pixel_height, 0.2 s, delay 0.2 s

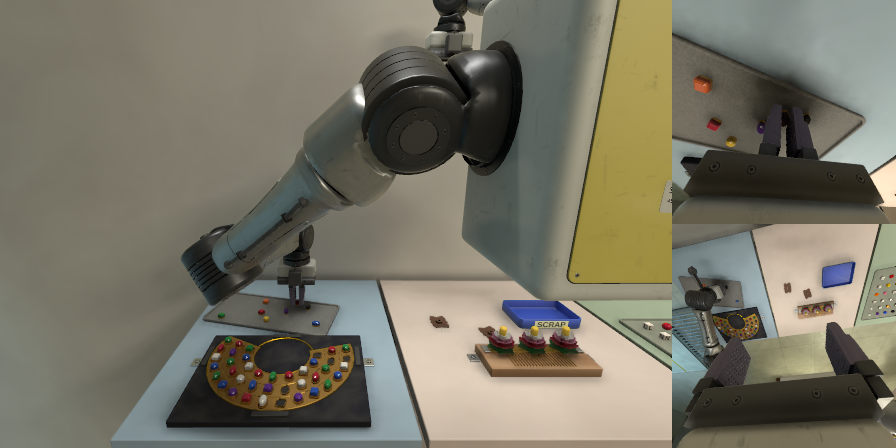R 254 -113 871, 0 100 0, 100 0 2, 94. L -99 425 845, 0 100 0, 100 0 0, 11. Camera 456, 0 25 97, 100 -1 0

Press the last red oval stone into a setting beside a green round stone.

R444082569 L305297059500502500489
